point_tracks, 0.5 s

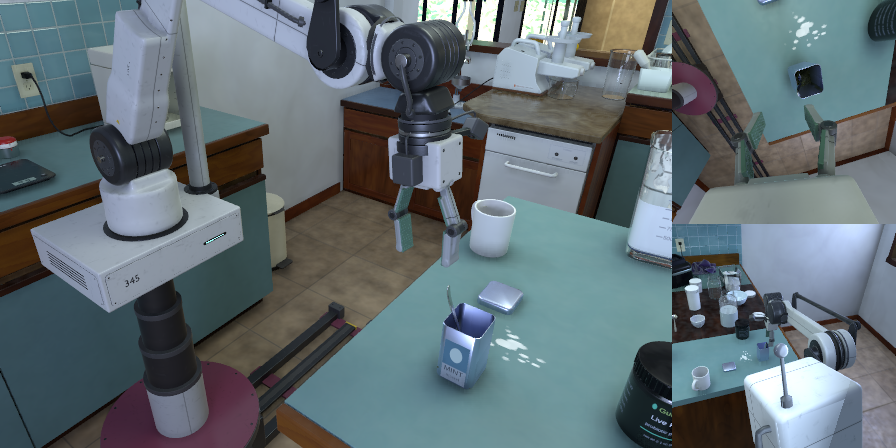R 122 34 662, 9 91 40, 70 23 -67, 60. Camera 1516, 0 -88 -48
0: (424.2, 162.8, 0.614)
1: (401.8, 240.7, 0.689)
2: (451.1, 256.5, 0.635)

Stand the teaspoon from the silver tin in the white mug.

0: (452.1, 171.7, 0.611)
1: (427.5, 250.6, 0.683)
2: (480.8, 263.0, 0.636)
